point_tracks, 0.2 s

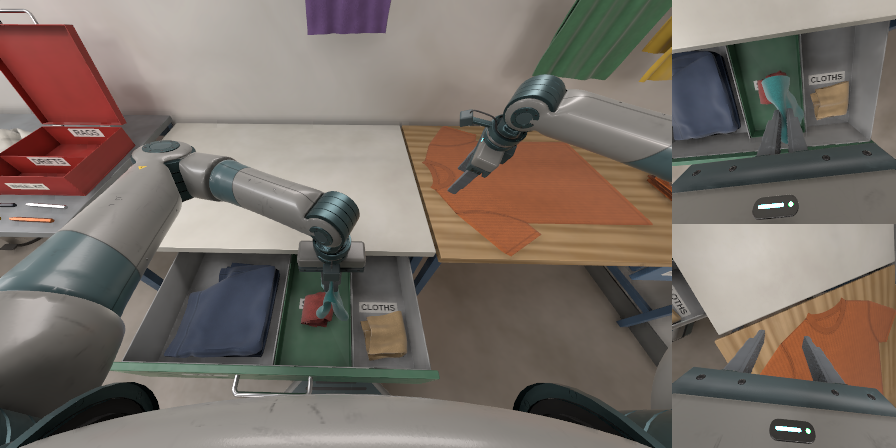R 348 -130 649, 0 31 95, 50 -82 27, 71. L -12 152 568, -2 62 79, 100 1 2, 11. Base. Head 0 51. Camera 792, 0 -62 -78
0: (483.8, 151.4, 0.535)
1: (452.1, 189.8, 0.637)
2: (463.5, 165.2, 0.662)
10: (330.6, 260.8, 0.474)
11: (336.4, 284.5, 0.569)
12: (324.1, 284.4, 0.568)
base: (0.000, 0.000, 0.000)
head: (0.001, 0.898)

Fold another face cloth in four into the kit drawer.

0: (483.8, 151.4, 0.536)
1: (452.1, 189.8, 0.637)
2: (463.5, 165.2, 0.662)
10: (326.0, 282.3, 0.476)
11: (330.5, 302.4, 0.571)
12: (320.4, 302.3, 0.570)
